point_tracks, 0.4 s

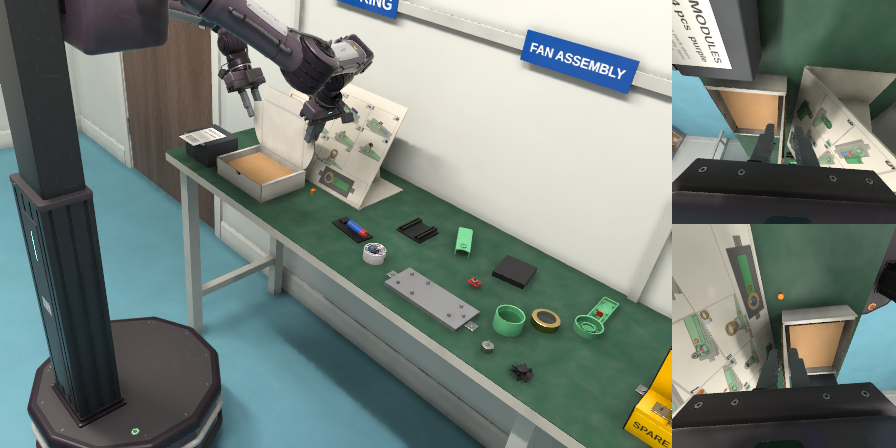R -66 -236 1604, -33 62 71, -72 32 -62, 14. L -237 -333 1755, 32 94 11, 72 -32 62, 26. Base. Camera 829, 9 -84 -53
0: (324.9, 101.6, 1.519)
1: (315.4, 134.3, 1.615)
2: (306.1, 137.2, 1.594)
10: (241.0, 71.2, 1.742)
11: (260.9, 108.9, 1.769)
12: (248.6, 112.0, 1.741)
base: (0.000, 0.000, 0.000)

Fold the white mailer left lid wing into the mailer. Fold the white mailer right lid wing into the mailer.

0: (324.9, 101.5, 1.519)
1: (313.5, 134.8, 1.610)
2: (308.0, 136.5, 1.598)
10: (240.9, 71.3, 1.742)
11: (257.4, 109.8, 1.761)
12: (252.0, 111.2, 1.749)
